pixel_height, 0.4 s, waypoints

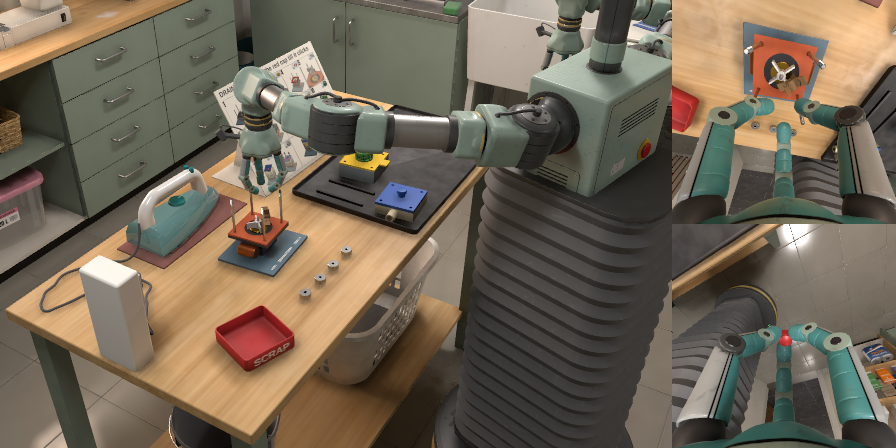R 602 835 1878, 0 100 0, 100 0 8, 9, tips 0 -12 146, 13 7 146, -11 6 146. L -169 880 1422, 0 100 0, -26 0 97, 26, tips 0 22 146, 18 -11 146, -18 -11 146. Base. Camera 1060, 0 57 82, 100 0 0

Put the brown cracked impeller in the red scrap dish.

R558080226500500500491t501506497i490494495m507498497 L265208112500508500501i500500500m500500500 B500500500
